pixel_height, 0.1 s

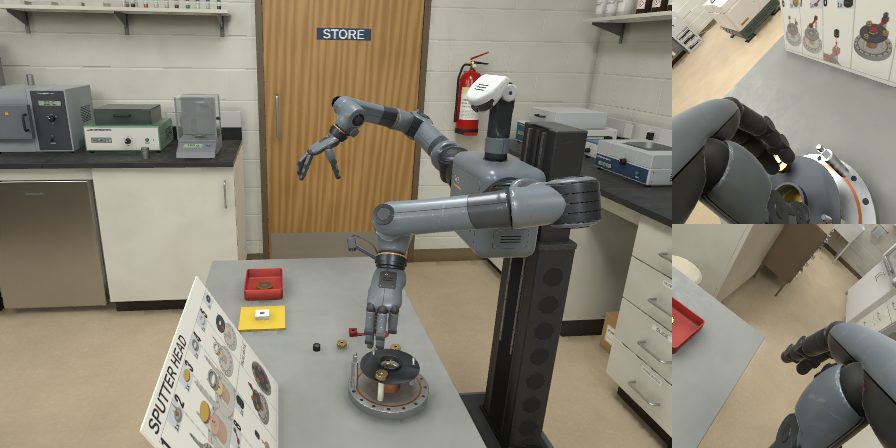R -47 391 1618, -1 100 1, -99 0 -10, 96, tips 17 -13 122, 29 106 123, 6 107 125, -18 107 121. L 90 549 905, -2 100 2, 16 -2 99, 37, tips 17 -20 123, 26 -73 124, 6 -74 125, -13 -40 67. Base. Camera 681, 1 33 95, 100 -2 0

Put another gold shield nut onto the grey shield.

R319175290 L371327131500451498501t500500500i500500500m500500500r500501499
